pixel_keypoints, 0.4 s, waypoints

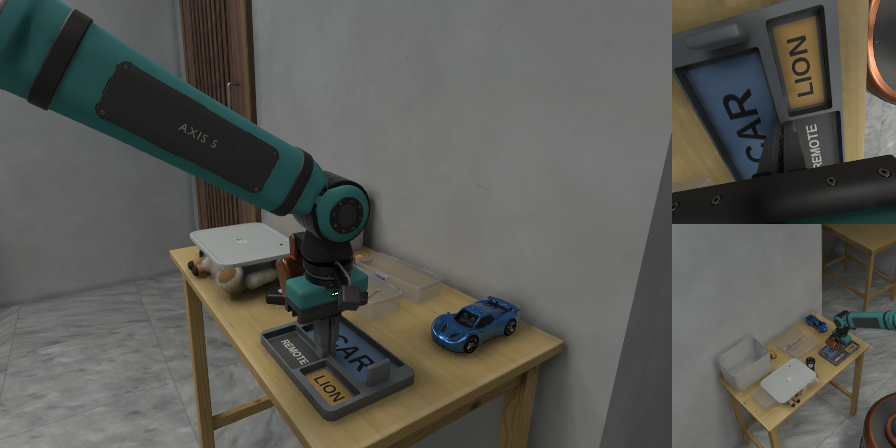R -15 188 612, -3 95 32, -84 15 -52, 2. Base. Camera 370, 1 -96 -28

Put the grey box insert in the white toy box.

R491551490494659489483664492
